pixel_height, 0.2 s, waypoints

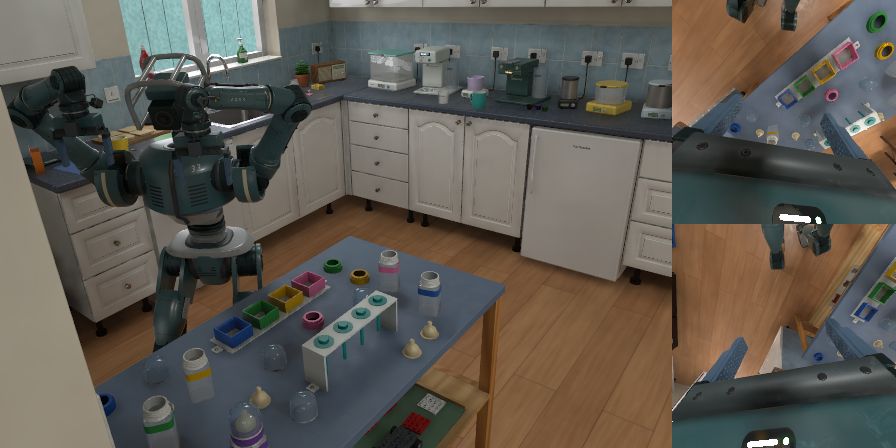R -673 430 1385, 0 100 0, 100 0 -5, 110. L -356 475 1312, 0 100 0, 100 0 -5, 110. Base. Camera 867, -2 42 91, 100 6 0

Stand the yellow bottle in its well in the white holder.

R087160437 L204180392 B519493566
